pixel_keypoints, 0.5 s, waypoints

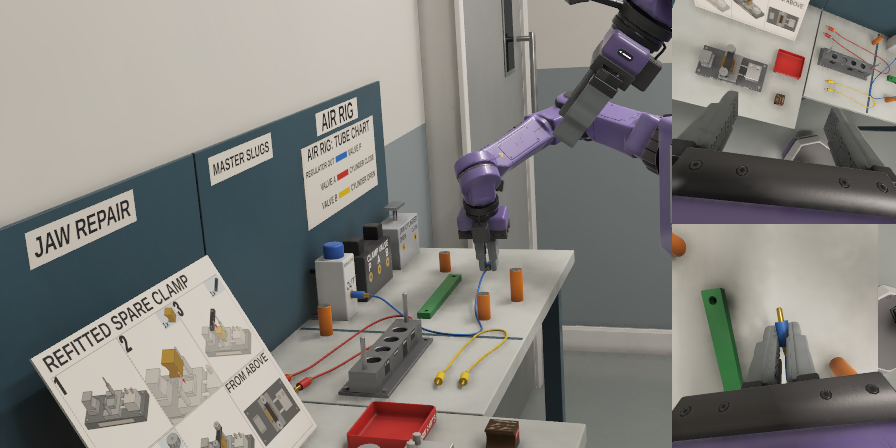R 307 78 2112, 18 83 53, 95 -1 -32, 12. L 282 -122 1257, -50 76 42, 26 -33 91, 94. Base. Camera 653, -8 -97 -23

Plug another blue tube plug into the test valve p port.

R613472498602550493610547502 L792223500 B500500500
